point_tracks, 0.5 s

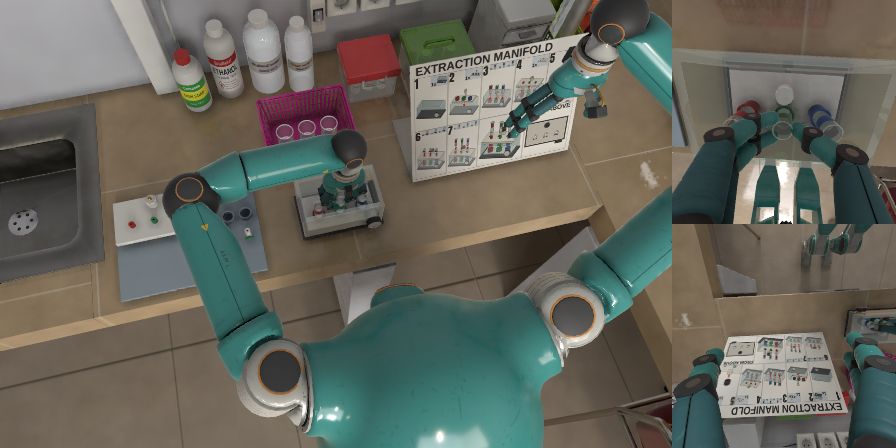R 385 -188 922, -1 40 92, -97 21 -10, 126, tips 0 -75 146, 12 74 147, -12 74 147. L 12 -55 1180, -5 36 93, 97 -20 13, 12, tips 0 16 145, 12 -13 147, -12 -13 146. Base. Camera 1156, 1 -40 -92
0: (580.7, 72.8, 0.812)
1: (588.2, 110.1, 0.929)
2: (512.2, 125.2, 0.914)
3: (0.000, -0.075, 0.146)
4: (0.012, 0.074, 0.147)
5: (-0.012, 0.074, 0.147)
10: (343.4, 175.3, 1.068)
11: (347.0, 197.5, 1.182)
12: (333.3, 200.2, 1.178)
13: (0.000, 0.016, 0.145)
14: (0.012, -0.013, 0.147)
15: (-0.012, -0.013, 0.146)
base: (0.000, 0.000, 0.000)

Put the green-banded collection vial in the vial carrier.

0: (580.7, 72.9, 0.811)
1: (588.1, 110.2, 0.929)
2: (512.2, 125.3, 0.914)
10: (343.4, 175.2, 1.068)
11: (349.2, 197.0, 1.182)
12: (331.2, 200.6, 1.177)
13: (0.000, 0.021, 0.146)
14: (0.012, -0.018, 0.147)
15: (-0.012, -0.018, 0.147)
